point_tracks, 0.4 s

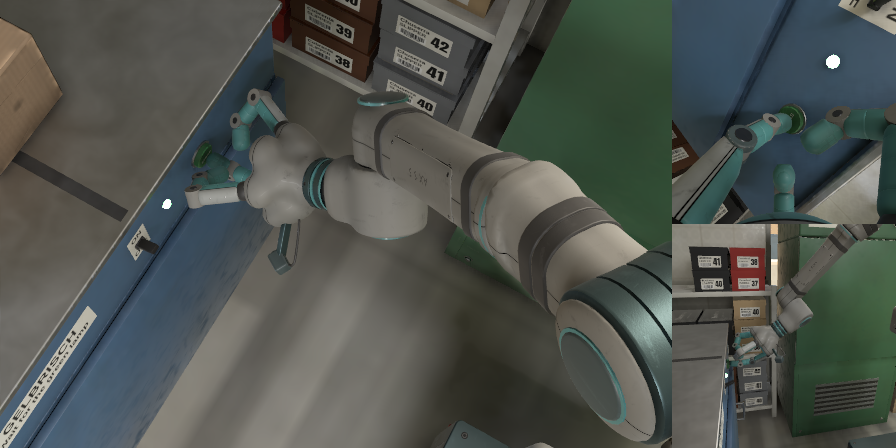R -152 -81 1098, -74 -19 65, -47 -54 -69, 19, tips 0 -1 179, 25 14 132, -25 14 132. Camera 1695, 4 -34 -94
0: (281.8, 173.7, 1.020)
1: (225.0, 168.7, 1.112)
2: (207.7, 150.7, 1.085)
3: (0.000, -0.001, 0.179)
4: (0.025, 0.014, 0.132)
5: (-0.025, 0.014, 0.132)

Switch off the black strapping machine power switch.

0: (275.7, 204.8, 0.989)
1: (217.7, 197.1, 1.080)
2: (199.8, 179.3, 1.054)
3: (0.000, 0.000, 0.179)
4: (0.025, 0.014, 0.133)
5: (-0.025, 0.014, 0.133)
